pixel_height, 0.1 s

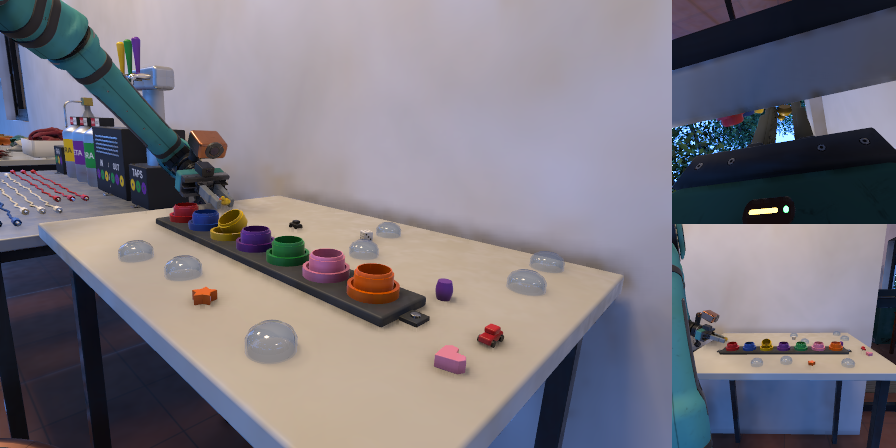R -244 172 890, 66 35 -66, 71 -1 71, 20. Camera 191, 1 23 97, 100 -4 0

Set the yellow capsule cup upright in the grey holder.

R222202016500500500497
